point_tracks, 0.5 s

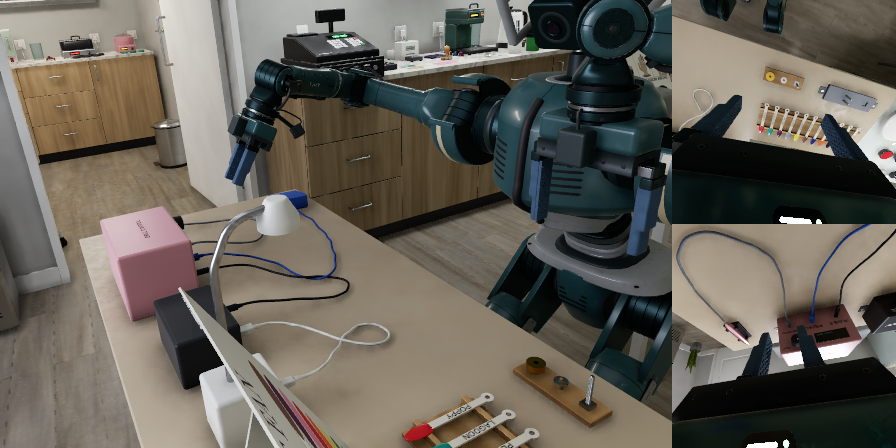R -202 -95 1081, -39 91 12, 49 32 -81, 36. L 277 0 601, 6 92 39, 54 30 -79, 110. Base. Camera 484, -6 -92 -39
0: (256.6, 119.4, 1.066)
1: (229.6, 172.2, 1.103)
2: (238.9, 179.0, 1.058)
10: (598.4, 116.1, 0.554)
11: (641.4, 242.9, 0.550)
12: (535.5, 207.0, 0.652)
base: (0.000, 0.000, 0.000)

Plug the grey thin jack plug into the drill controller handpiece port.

done
